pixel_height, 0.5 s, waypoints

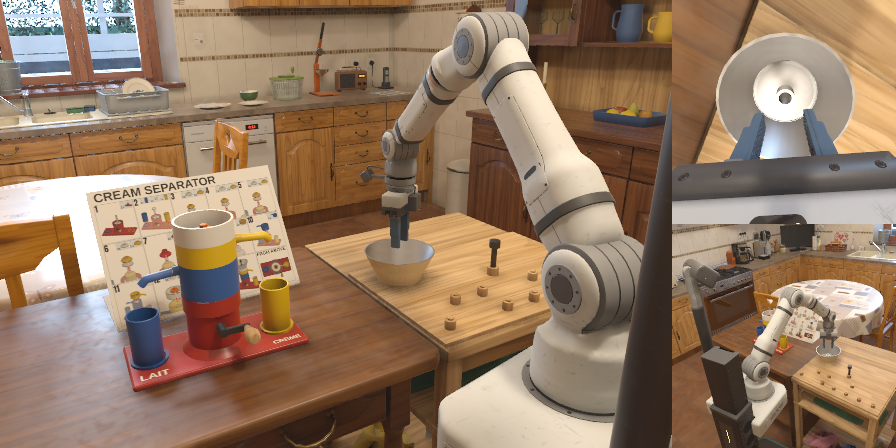R 138 470 1207, 0 100 0, 47 0 88, 42. Base. Camera 582, -1 33 94, 100 3 0

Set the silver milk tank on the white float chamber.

R398267036499501500500
